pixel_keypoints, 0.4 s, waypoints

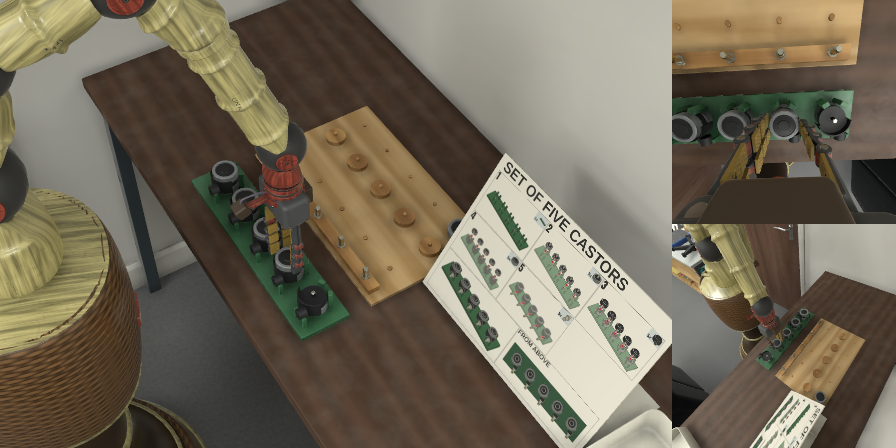R -86 51 1800, 0 63 77, 51 66 -55, 48. Base. Camera 1491, -1 -64 -77

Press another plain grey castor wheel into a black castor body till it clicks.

R449483506443531504460563506 B501500500
